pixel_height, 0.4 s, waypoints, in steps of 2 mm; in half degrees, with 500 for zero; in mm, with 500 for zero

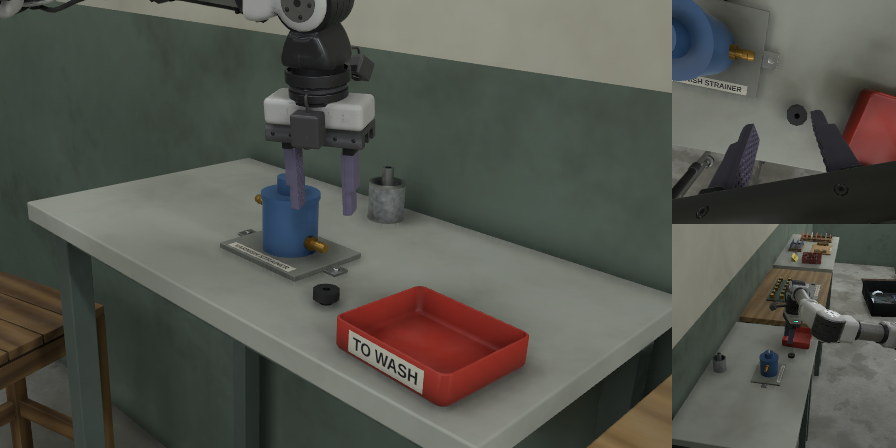R -5 265 819, 7 99 11, 94 -3 -34, 52. Camera 1241, 1 34 94, 100 -4 0

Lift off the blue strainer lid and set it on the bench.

R306150508512530494500
